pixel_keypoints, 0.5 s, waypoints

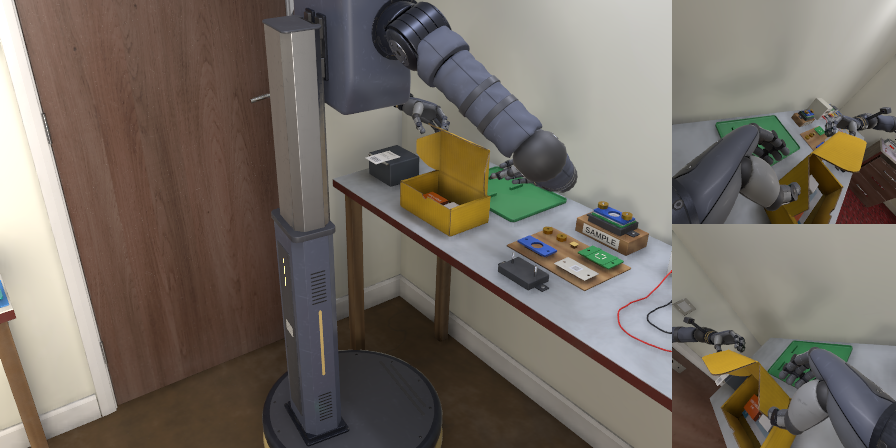R 418 -133 1740, -72 15 67, 58 -40 71, 42, tips 15 18 125, 21 76 125, 4 75 126, -13 76 122, -27 77 109. L 276 -271 1971, 8 80 -60, -99 1 -12, 41, tips 15 -19 125, 22 -75 125, 4 -75 125, -13 -76 122, -27 -77 109. Base. Camera 911, -4 -88 -48

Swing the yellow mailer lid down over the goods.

R705396535657422516660406519t500500500i500500500l500500500 L600329499588370501607370493t500500500i500500500l500500500
